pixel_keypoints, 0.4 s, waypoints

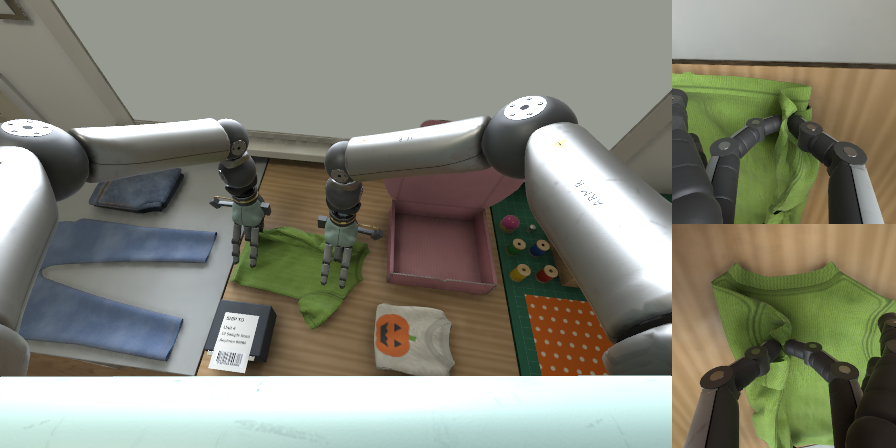R 12 75 800, -2 62 79, -21 77 -61, 3, tips 0 -13 144, 23 90 138, 0 8 145, -23 92 138. L -215 29 832, -2 62 78, 20 -77 61, 2, tips 0 12 144, 23 -92 138, 0 -8 145, -23 -93 138. Base. Head 0 57. Camera 749, 0 -54 -84

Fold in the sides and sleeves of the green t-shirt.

R505502498504535503502553492t500495501i500512491m500509502r500512490 L412472499424508504419524494t500506500i500489491m500492501r500491493 B500500500
